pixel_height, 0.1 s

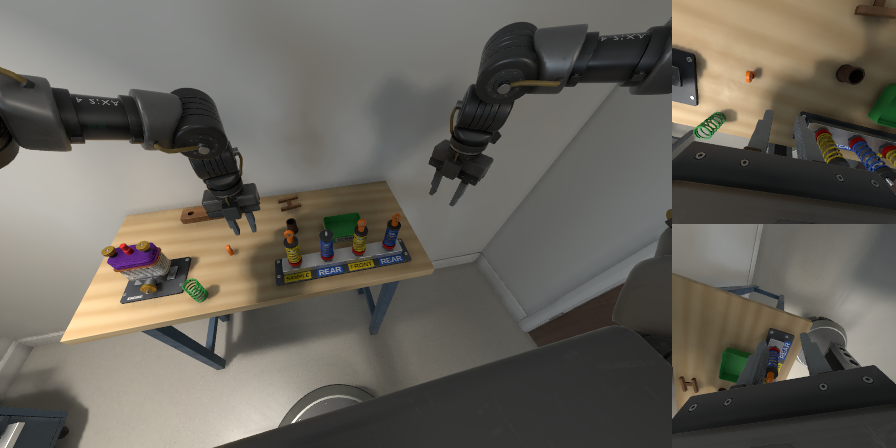R 267 387 437, 0 100 0, 69 0 -72, 45. L -233 456 388, 0 100 0, 97 0 24, 30. Base. Camera 584, 0 75 66, 100 0 0

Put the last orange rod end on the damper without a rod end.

R443194197500500500500 L228233097500494501500
